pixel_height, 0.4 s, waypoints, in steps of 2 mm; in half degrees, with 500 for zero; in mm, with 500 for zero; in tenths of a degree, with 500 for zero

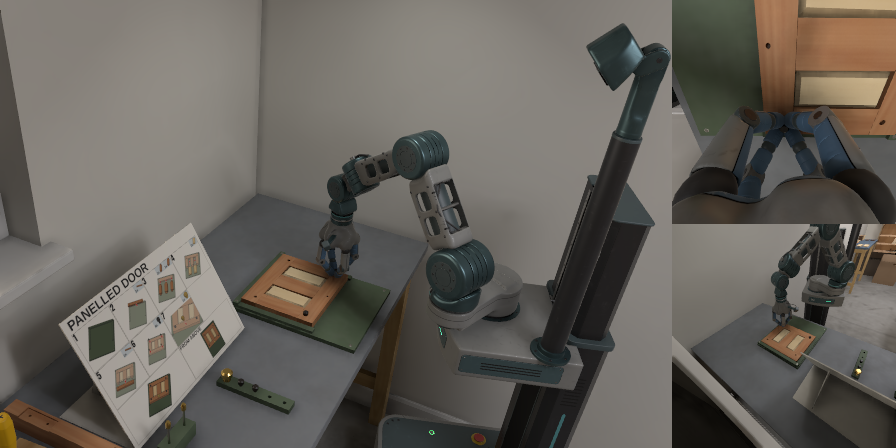R 95 997 1429, 1 100 0, -38 0 93, 7, tips 0 -12 157, 13 0 157, 0 14 157, -14 0 157. Base. Camera 1850, 5 51 86, 100 -10 0

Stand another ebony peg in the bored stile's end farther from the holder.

R335271423500500500493t500499500i501500500m500501500r499500500 B500500500
